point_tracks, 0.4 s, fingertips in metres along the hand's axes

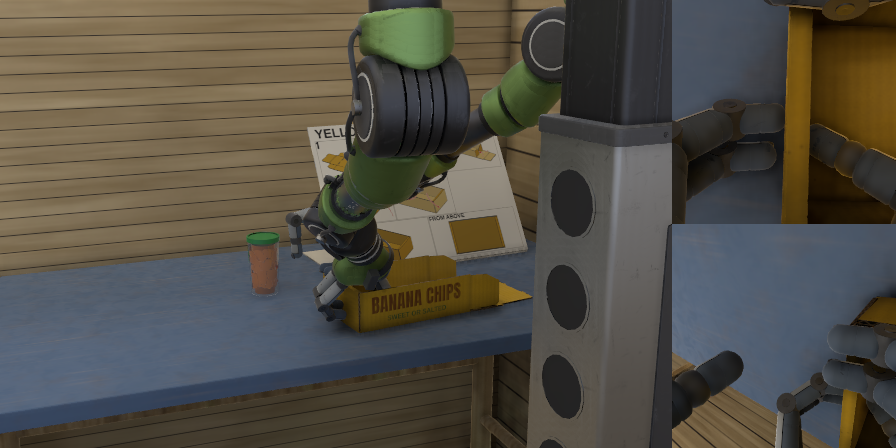R -43 68 1374, -49 87 -3, 75 44 50, 46, tips 0 -32 129, 12 32 130, -12 29 131. L 13 141 1349, -24 71 66, 92 -6 40, 11, tips 0 19 131, 12 -7 131, -12 -11 128. Base. Camera 1263, -1 -97 -24
0: (344.7, 200.5, 1.378)
1: (292.7, 256.9, 1.358)
2: (323.8, 273.6, 1.391)
3 thumb: (0.000, -0.032, 0.129)
4 index: (0.012, 0.032, 0.130)
5 middle: (-0.012, 0.029, 0.131)
10: (363.0, 260.0, 1.270)
11: (351.8, 311.1, 1.355)
12: (334.2, 313.0, 1.343)
13 thumb: (0.000, 0.019, 0.131)
14 index: (0.012, -0.007, 0.131)
15 middle: (-0.012, -0.011, 0.128)
base: (0.000, 0.000, 0.000)

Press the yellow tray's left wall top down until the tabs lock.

0: (348.5, 207.9, 1.376)
1: (291.6, 260.7, 1.348)
2: (328.7, 282.9, 1.389)
3 thumb: (0.000, -0.033, 0.130)
4 index: (0.012, 0.046, 0.136)
5 middle: (-0.012, 0.045, 0.135)
10: (362.9, 256.3, 1.266)
11: (362.3, 306.8, 1.358)
12: (323.6, 310.9, 1.332)
13 thumb: (0.000, 0.037, 0.135)
14 index: (0.012, -0.033, 0.134)
15 middle: (-0.012, -0.033, 0.134)
